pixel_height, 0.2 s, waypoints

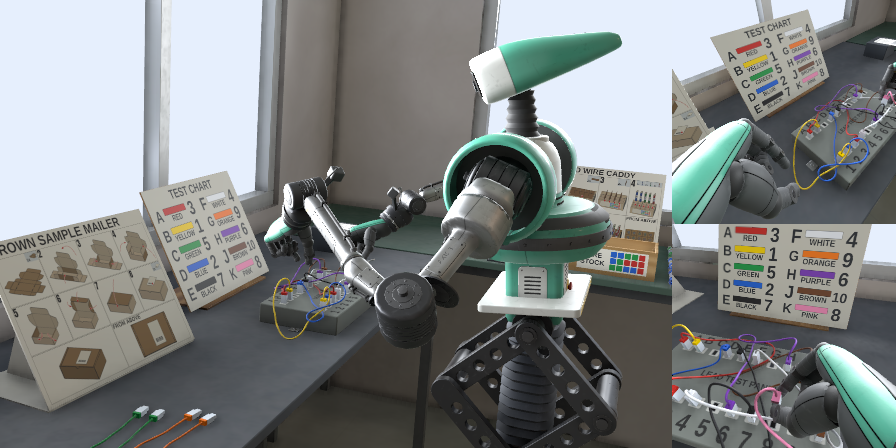R 73 537 2035, -23 82 -52, -91 1 41, 2, tips 14 34 125, 16 57 126, 7 45 64, -10 43 57, -22 41 52. L -44 435 1677, 32 87 36, 73 1 -68, 9, tips 15 -30 124, 15 -64 125, 6 -44 74, -10 -40 66, -21 -39 59. Base. Camera 635, 1 21 98, 100 -6 0

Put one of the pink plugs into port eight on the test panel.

R351261102510500493498t502509498i501491497m500500500r499500499l500500500 L301257199500500500499t500500500i500500500m500500500r499500500l500500500 B500501500
